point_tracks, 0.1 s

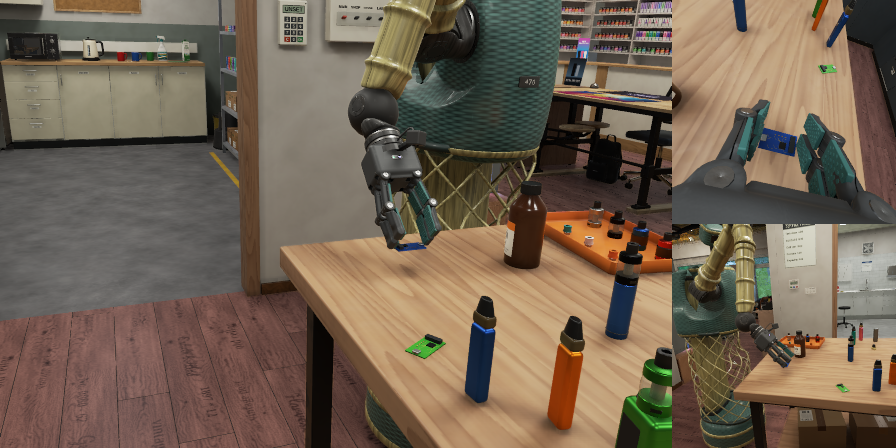R 117 10 926, 23 87 -43, -94 8 -34, 48. Camera 356, 3 -95 -30
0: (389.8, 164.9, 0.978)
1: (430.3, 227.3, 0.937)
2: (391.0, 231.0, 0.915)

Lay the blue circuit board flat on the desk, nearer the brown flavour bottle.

0: (380.8, 173.3, 1.009)
1: (418.6, 234.3, 0.968)
2: (382.9, 237.9, 0.946)
